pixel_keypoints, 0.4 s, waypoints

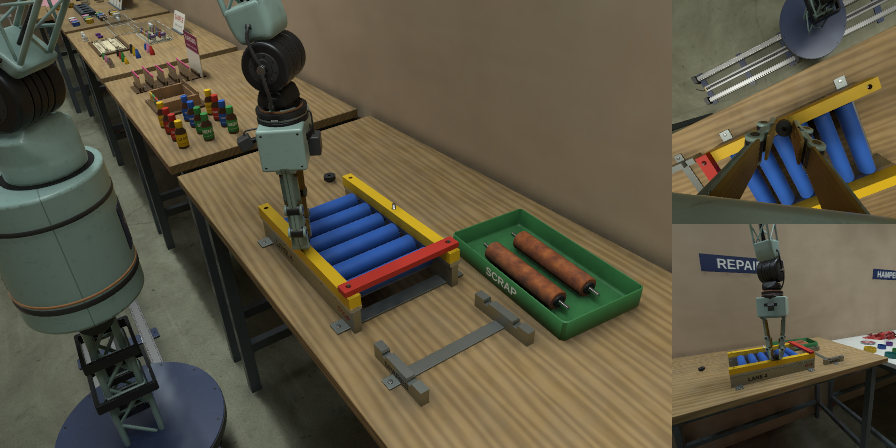R -69 16 1113, 10 84 53, 6 -54 84, 30. Base. Camera 715, -10 -84 -54

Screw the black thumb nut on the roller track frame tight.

R456430500463523495465497504 B500500500
